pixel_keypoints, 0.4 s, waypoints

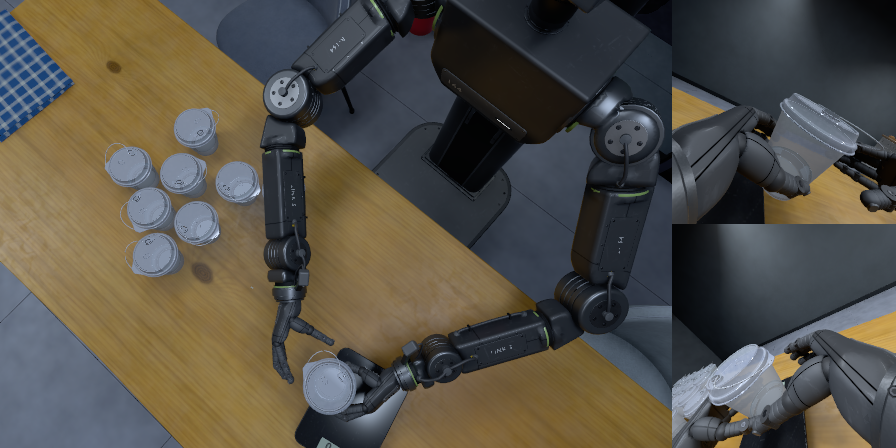R -49 252 840, 65 76 7, -75 65 -15, 81, tips 13 -10 103, 18 89 104, 3 89 106, -11 89 103, -23 86 87. L 1 305 853, -93 -14 34, 27 -89 37, 64, tips 13 -2 105, 17 -81 105, 3 -78 105, -10 -75 102, -23 -76 91. Camera 1038, -1 -24 -97

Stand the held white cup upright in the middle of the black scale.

R403580483466626484424682483t500500500i499501500m500501499r500500500l499503498 L586768545525741530526798537t502489501i500509501m500501500r500500500l500500500
